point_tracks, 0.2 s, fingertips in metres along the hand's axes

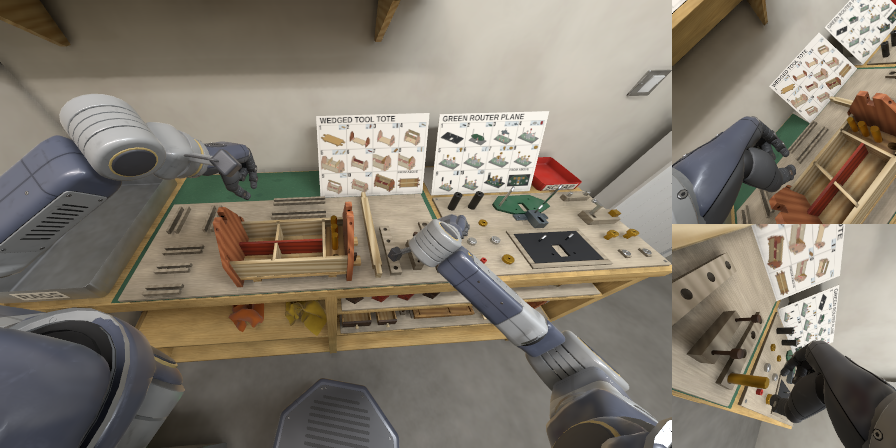R 318 58 602, 67 51 54, 11 -78 61, 19, tips 15 23 124, 15 71 125, 6 44 74, -10 40 66, -21 39 60. L -184 -75 476, 5 52 85, -28 83 -49, 5, tips 15 -32 124, 16 -62 126, 6 -43 74, -10 -41 66, -21 -39 60. Base. Head 9 49. Camera 621, 0 -66 -75
0: (434.6, 221.4, 0.537)
1: (455.4, 250.8, 0.590)
2: (452.2, 238.6, 0.614)
3 thumb: (0.015, 0.023, 0.124)
4 index: (0.015, 0.071, 0.125)
5 middle: (0.006, 0.044, 0.074)
6 ring: (-0.010, 0.040, 0.066)
7 little: (-0.021, 0.039, 0.060)
10: (221.1, 140.4, 0.373)
11: (245.4, 192.3, 0.469)
12: (251.0, 183.4, 0.482)
13 thumb: (0.015, -0.032, 0.124)
14 index: (0.016, -0.062, 0.126)
15 middle: (0.006, -0.043, 0.074)
16 ring: (-0.010, -0.041, 0.066)
17 little: (-0.021, -0.039, 0.060)
base: (0.000, 0.000, 0.000)
head: (0.151, 0.850)

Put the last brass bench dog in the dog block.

0: (434.8, 221.7, 0.538)
1: (455.6, 251.2, 0.591)
2: (452.4, 238.8, 0.615)
4 index: (0.015, 0.070, 0.125)
6 ring: (-0.010, 0.041, 0.066)
10: (220.9, 140.3, 0.374)
11: (245.2, 192.3, 0.469)
12: (250.9, 183.3, 0.482)
14 index: (0.015, -0.061, 0.125)
15 middle: (0.006, -0.044, 0.074)
16 ring: (-0.010, -0.040, 0.065)
17 little: (-0.021, -0.039, 0.059)
